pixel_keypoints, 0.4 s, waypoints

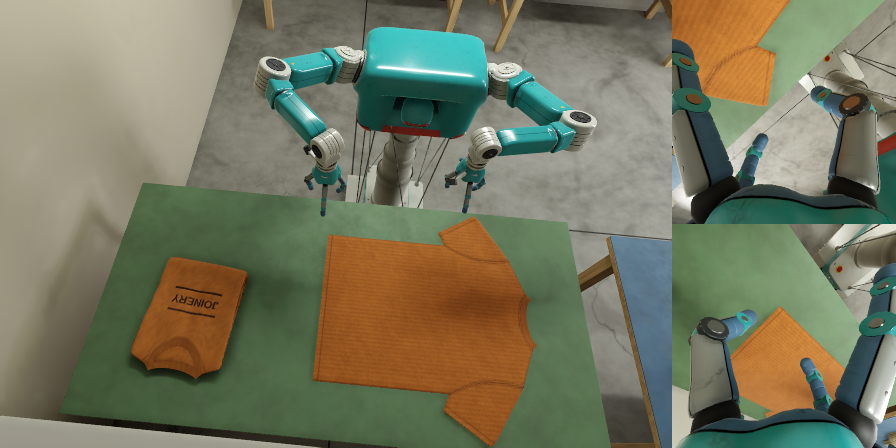R -31 -110 1297, -4 46 89, 100 9 -1, 69, tips 0 -45 124, 96 0 109, 0 37 124, -96 0 109. L 400 -119 1334, -4 47 88, -99 -10 1, 68, tips 0 45 124, 96 0 109, 0 -36 124, -96 0 109. Base. Camera 1353, 3 -47 -88

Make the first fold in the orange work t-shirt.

R496433523485464521505467521t500510499i500500500m500490498r500500500 L646421525624453523643455523t500490499i500500500m500510498r500500500 B500500500
